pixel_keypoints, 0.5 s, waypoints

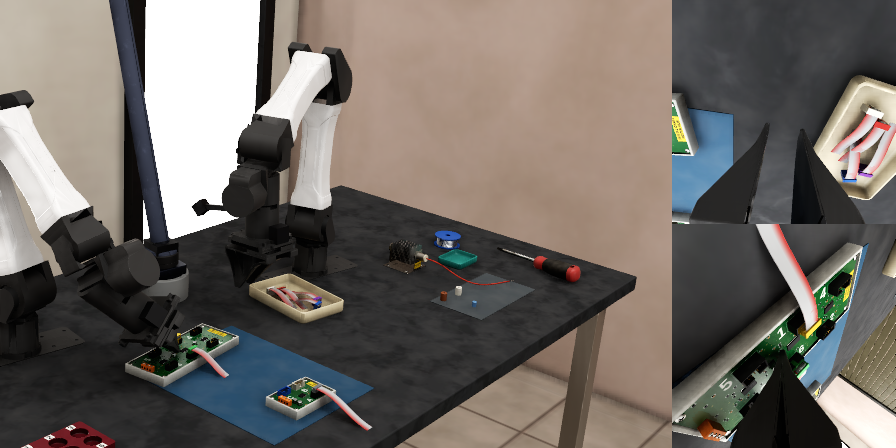R -253 192 1649, 65 57 50, 41 -82 41, 0. L -158 94 1829, -2 96 28, 66 -20 73, 25. Camera 779, 7 -94 -34

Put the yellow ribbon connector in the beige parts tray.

R279621500 L369526417363620426349632424
